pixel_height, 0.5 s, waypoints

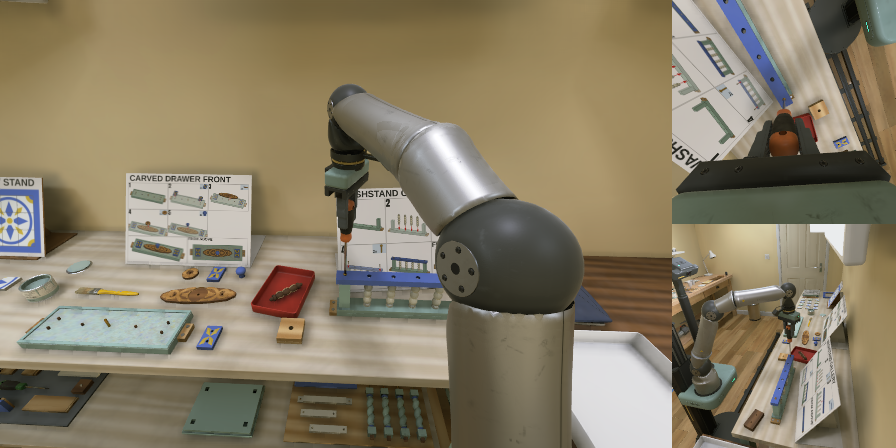R 24 295 512, 0 100 0, -46 0 -89, 31. Camera 584, 0 52 86, 100 0 0

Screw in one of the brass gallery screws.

R346216291500503500490
